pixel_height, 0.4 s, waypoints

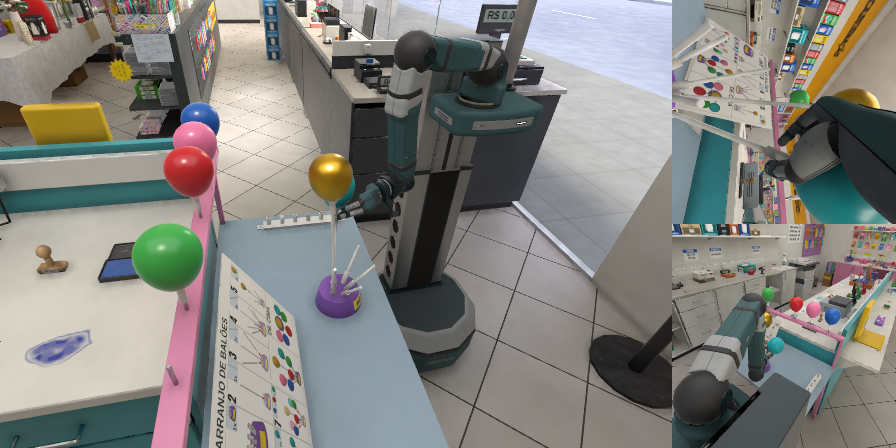R 21 590 817, -89 43 -13, -11 -49 -87, 14, tips 15 27 125, 15 67 125, 6 43 72. Base. Camera 673, 2 60 80, 100 -3 0

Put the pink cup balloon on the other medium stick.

R342216084500498500501t500499500i500501500m500500501
